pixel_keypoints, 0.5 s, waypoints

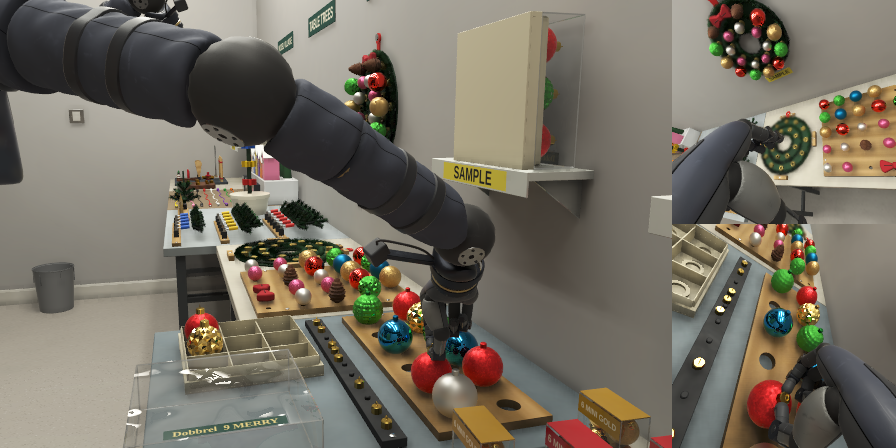R 138 186 817, 0 98 17, 4 -17 98, 3, tips 17 33 107, 18 58 108, 6 43 74, -10 40 66, -21 39 59. L -292 -276 1256, 0 98 18, -73 12 -68, 96, tips 15 12 123, 21 -106 124, 4 -106 125, -13 -107 122, -28 -104 102. Base. Camera 377, 0 -98 -18

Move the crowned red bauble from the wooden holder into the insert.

R595540494594668497592661492t500502498i500497498m500500495r500500495l501501496 L362222500 B500500500
